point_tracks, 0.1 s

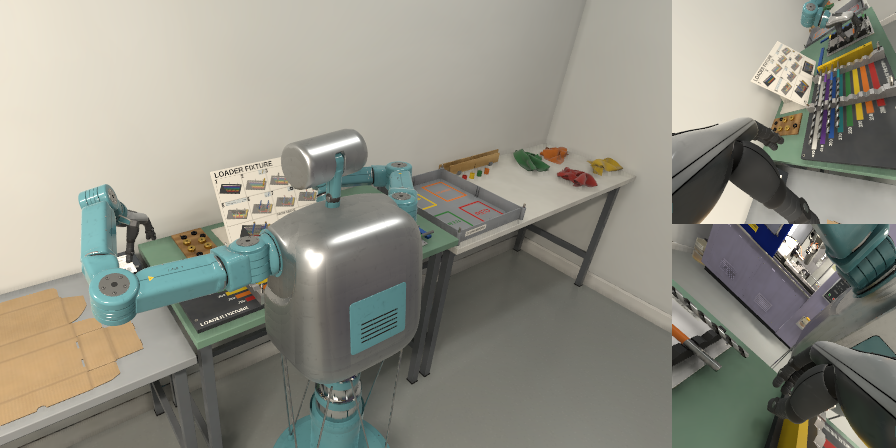R 8 56 1662, -1 90 44, 56 37 -74, 15, tips 15 32 125, 24 61 126, 6 62 125. L -542 64 1314, -5 86 51, -18 49 -85, 96, tips 15 12 123, 21 -106 124, 4 -106 125. Base. Camera 970, 5 -86 -50
0: (337.8, 207.7, 1.610)
1: (334.6, 236.9, 1.675)
2: (340.2, 240.8, 1.649)
3: (0.015, 0.032, 0.125)
4: (0.024, 0.061, 0.126)
5: (0.006, 0.062, 0.125)
10: (132.7, 208.0, 1.253)
11: (128.2, 257.5, 1.264)
12: (150.4, 235.2, 1.363)
13: (0.015, 0.012, 0.123)
14: (0.021, -0.106, 0.124)
15: (0.004, -0.106, 0.125)
base: (0.000, 0.000, 0.000)

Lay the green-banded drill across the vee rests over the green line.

0: (353.5, 205.7, 1.628)
1: (350.1, 234.6, 1.694)
2: (355.9, 238.4, 1.668)
3: (0.015, 0.031, 0.125)
5: (0.006, 0.061, 0.125)
10: (132.6, 208.0, 1.253)
11: (128.1, 257.5, 1.264)
12: (150.4, 235.3, 1.363)
